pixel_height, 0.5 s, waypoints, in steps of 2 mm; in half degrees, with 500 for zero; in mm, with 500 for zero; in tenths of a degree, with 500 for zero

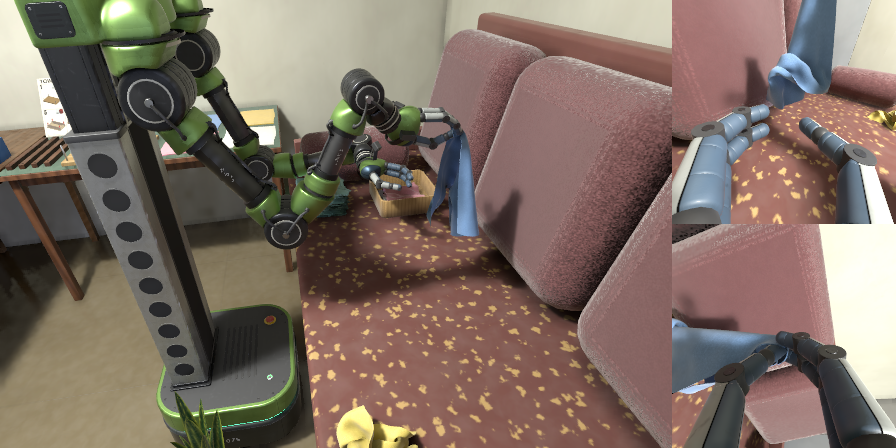R 244 326 858, 97 17 15, 20 -96 -18, 0, tips 0 -5 145, 12 0 145, -12 4 147. L 163 541 1024, 69 11 -72, -72 0 -69, 32, tips 0 25 145, 12 -24 147, -12 -24 147. Base. Camera 1454, -3 55 84, 100 5 0

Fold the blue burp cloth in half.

Rt500526484i500483490m500478488 L402182457500500500501t500501500i500500500m500500500 B500500500
